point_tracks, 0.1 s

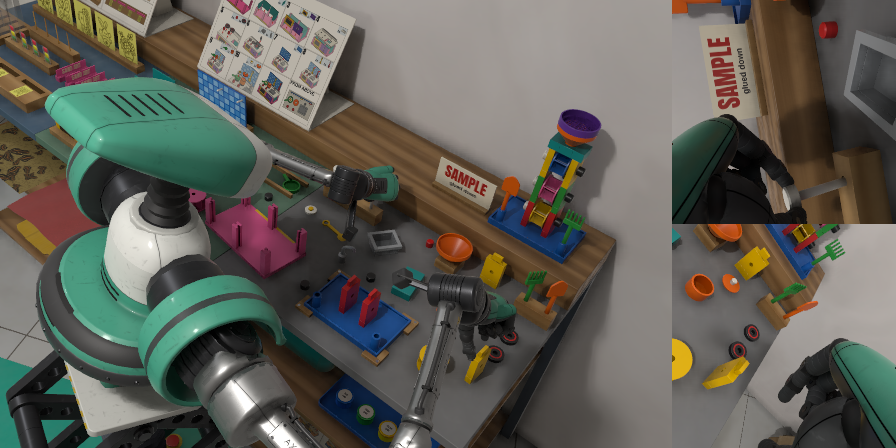R 239 200 1130, 11 83 55, 58 -51 64, 21, tips 15 22 124, 15 72 125, 6 43 73, -10 40 66, -22 39 60. L 90 -76 1560, -15 -7 99, -99 0 -15, 9, tips 15 -29 124, 15 -61 126, 6 -44 68, -10 -40 60, -21 -40 55. Base. Camera 1079, 10 -73 -67
0: (477.7, 286.9, 1.064)
1: (472.0, 350.1, 1.117)
2: (482.9, 334.9, 1.143)
3: (0.015, 0.022, 0.124)
4: (0.015, 0.072, 0.125)
5: (0.006, 0.043, 0.073)
6: (-0.010, 0.040, 0.066)
7: (-0.022, 0.039, 0.060)
10: (385.4, 191.0, 1.441)
11: (367.8, 190.0, 1.558)
12: (380.0, 190.1, 1.562)
13: (0.015, -0.029, 0.124)
14: (0.015, -0.061, 0.126)
15: (0.006, -0.044, 0.068)
16: (-0.010, -0.040, 0.060)
17: (-0.021, -0.040, 0.055)
base: (0.000, 0.000, 0.000)

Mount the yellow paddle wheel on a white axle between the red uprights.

0: (474.6, 286.1, 1.073)
1: (468.3, 350.6, 1.122)
2: (481.1, 333.4, 1.153)
3: (0.015, 0.016, 0.124)
4: (0.015, 0.078, 0.125)
5: (0.006, 0.043, 0.074)
10: (385.4, 189.5, 1.439)
11: (369.6, 188.6, 1.556)
12: (378.1, 188.7, 1.559)
13: (0.015, -0.040, 0.121)
14: (0.017, -0.049, 0.122)
15: (0.006, -0.044, 0.065)
16: (-0.010, -0.041, 0.057)
17: (-0.021, -0.040, 0.053)
